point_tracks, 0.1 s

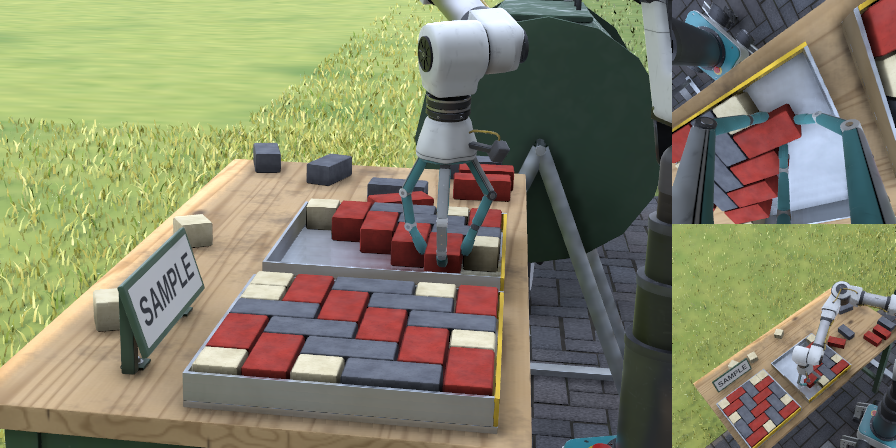R 151 41 1580, 1 92 40, -93 15 -33, 47, tips 0 -33 198, 20 12 198, -29 16 199. Base. Camera 518, 2 -96 -28
0: (445.1, 172.4, 1.531)
1: (463.5, 248.0, 1.591)
2: (420.7, 255.6, 1.569)
3: (0.000, -0.033, 0.198)
4: (0.020, 0.012, 0.198)
5: (-0.029, 0.016, 0.199)
base: (0.000, 0.000, 0.000)

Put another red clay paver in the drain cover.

0: (445.0, 173.2, 1.531)
1: (459.3, 249.4, 1.589)
2: (424.8, 255.6, 1.571)
3: (0.000, -0.034, 0.198)
4: (0.021, 0.012, 0.198)
5: (-0.030, 0.016, 0.199)
